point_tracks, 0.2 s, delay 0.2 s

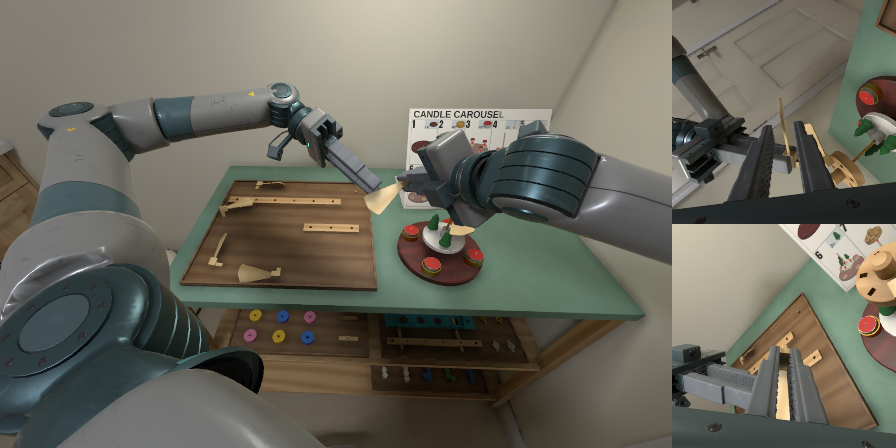R 136 -81 515, -25 -15 96, 53 81 26, 11. L 69 -73 521, 71 68 -19, 3 24 97, 24. Base. Head 40 43. Camera 567, 0 -73 -68
0: (447.4, 179.7, 0.400)
1: (402.9, 173.2, 0.511)
2: (410.5, 187.1, 0.519)
10: (327.3, 145.7, 0.544)
11: (370.2, 189.1, 0.542)
12: (372.4, 180.4, 0.500)
base: (0.000, 0.000, 0.000)
head: (0.698, 0.749)

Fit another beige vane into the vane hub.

0: (465.8, 153.2, 0.427)
1: (425.8, 178.4, 0.543)
2: (430.9, 187.0, 0.540)
10: (291.5, 141.7, 0.556)
11: (327.9, 191.9, 0.581)
12: (327.5, 180.1, 0.502)
